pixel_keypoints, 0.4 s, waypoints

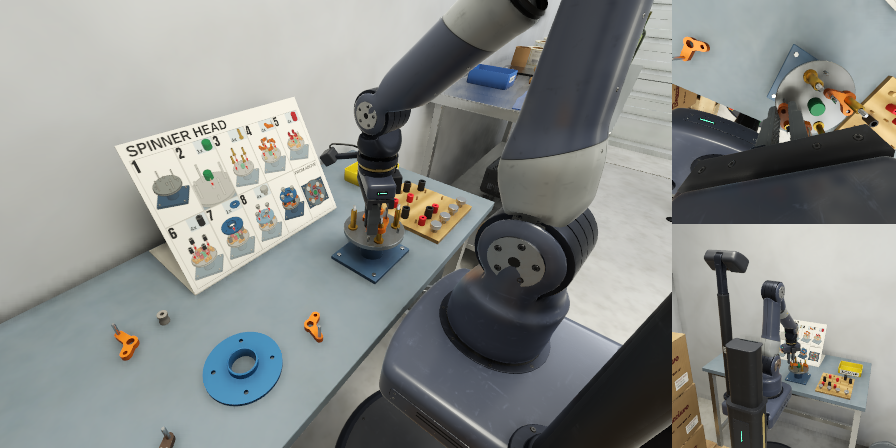R 68 2 657, -2 80 60, -10 -60 80, 15. Base. Camera 1314, 3 -80 -60

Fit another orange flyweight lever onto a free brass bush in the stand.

R539435526533518532531509513 B500500500
